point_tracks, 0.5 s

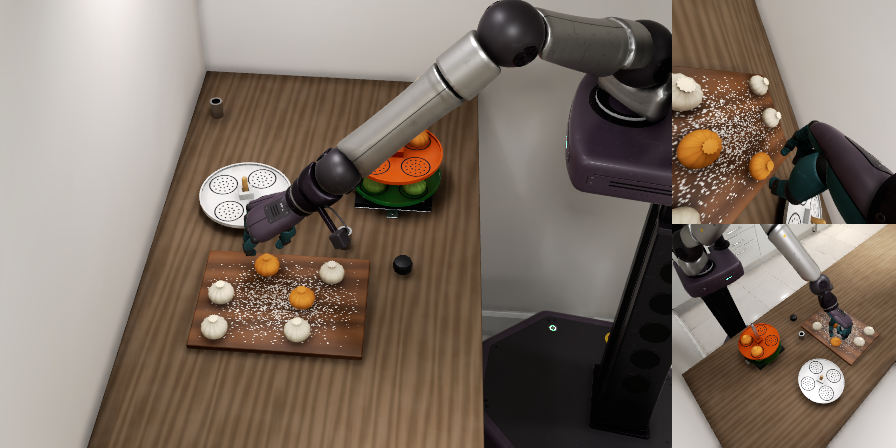R -124 42 1714, -13 41 90, -93 25 -26, 21, tips 15 22 125, 15 72 126, 6 44 74, -10 40 66, -22 39 60. Base. Camera 1309, 0 -71 -71
0: (270.1, 218.1, 1.606)
1: (276.2, 243.3, 1.719)
2: (254.0, 249.3, 1.709)
3: (0.015, 0.022, 0.125)
4: (0.015, 0.072, 0.126)
5: (0.006, 0.044, 0.074)
6: (-0.010, 0.040, 0.066)
7: (-0.022, 0.039, 0.060)
base: (0.000, 0.000, 0.000)

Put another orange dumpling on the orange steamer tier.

0: (271.1, 221.2, 1.612)
1: (274.7, 246.8, 1.724)
2: (257.5, 251.5, 1.716)
3: (0.015, 0.027, 0.125)
4: (0.015, 0.066, 0.126)
5: (0.006, 0.043, 0.074)
7: (-0.021, 0.039, 0.059)
